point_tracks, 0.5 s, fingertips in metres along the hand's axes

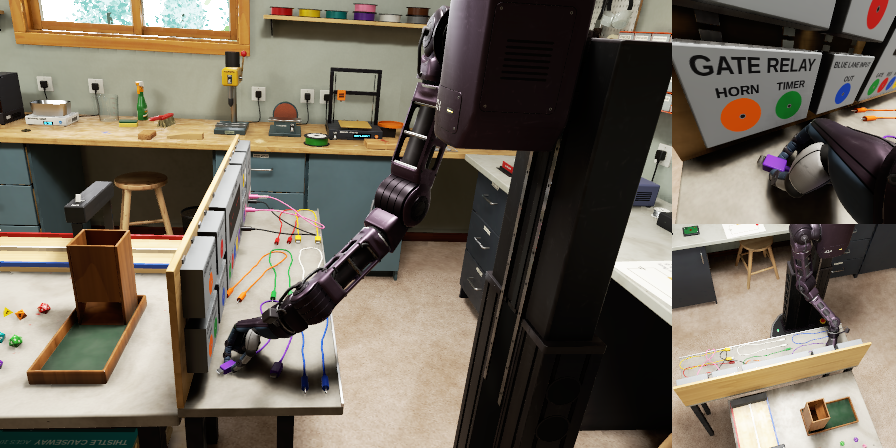R -195 263 923, -45 89 -5, -69 -31 65, 4, tips 14 28 103, 13 53 105, 6 37 57, -8 34 52, -17 33 47. Base. Camera 611, 6 -93 -38
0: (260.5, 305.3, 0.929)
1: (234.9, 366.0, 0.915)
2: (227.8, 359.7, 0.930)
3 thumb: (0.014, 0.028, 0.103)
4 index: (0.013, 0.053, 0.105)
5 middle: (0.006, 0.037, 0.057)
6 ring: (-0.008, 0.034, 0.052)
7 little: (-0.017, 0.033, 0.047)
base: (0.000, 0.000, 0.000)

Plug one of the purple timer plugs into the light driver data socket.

0: (264.3, 300.1, 0.928)
1: (238.3, 360.3, 0.915)
2: (232.4, 355.2, 0.929)
3 thumb: (0.014, 0.040, 0.100)
4 index: (0.015, 0.039, 0.100)
5 middle: (0.006, 0.037, 0.054)
6 ring: (-0.008, 0.034, 0.049)
7 little: (-0.018, 0.034, 0.043)
